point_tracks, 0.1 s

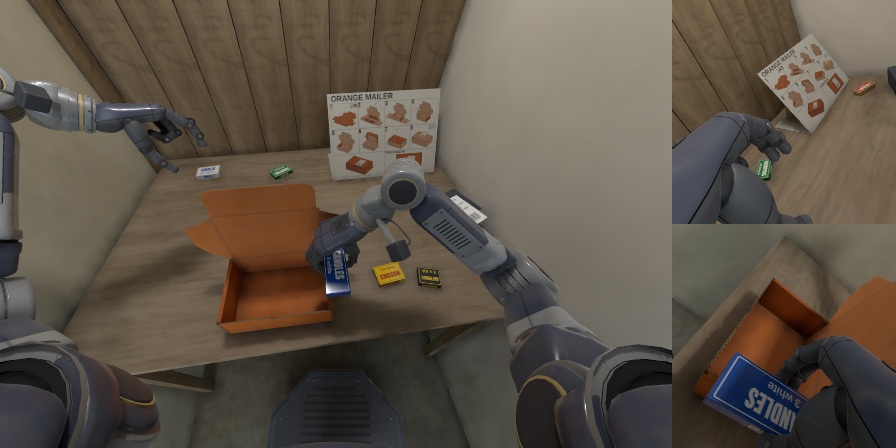R -4 90 497, 0 65 76, -99 8 -7, 48, tips 15 13 124, 23 76 125, 6 76 125, -10 43 56, -22 42 51. L -317 -150 475, 43 56 71, -53 79 -30, 62, tips 15 -8 124, 24 -85 126, 6 -85 126, -10 -40 66, -21 -39 59. Base. Head 0 50. Camera 574, 0 -64 -77
0: (332.4, 230.0, 0.406)
1: (348.2, 262.2, 0.499)
2: (317.9, 265.1, 0.495)
3: (0.015, 0.013, 0.124)
4: (0.023, 0.076, 0.125)
5: (0.006, 0.076, 0.125)
6: (-0.010, 0.043, 0.056)
7: (-0.022, 0.042, 0.051)
10: (123.0, 98.3, 0.389)
11: (170.5, 166.3, 0.462)
12: (199.1, 139.3, 0.487)
13: (0.015, -0.008, 0.124)
14: (0.024, -0.085, 0.126)
15: (0.006, -0.085, 0.126)
16: (-0.010, -0.040, 0.066)
17: (-0.021, -0.039, 0.059)
base: (0.000, 0.000, 0.000)
head: (0.001, 0.870)

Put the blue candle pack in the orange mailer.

0: (302.7, 232.3, 0.401)
1: (320.5, 264.5, 0.495)
2: (296.5, 266.4, 0.492)
3: (0.015, 0.026, 0.123)
4: (0.024, 0.072, 0.125)
5: (0.006, 0.068, 0.123)
6: (-0.010, 0.044, 0.055)
10: (122.5, 98.1, 0.389)
11: (170.2, 166.1, 0.462)
12: (198.7, 139.2, 0.486)
17: (-0.021, -0.040, 0.059)
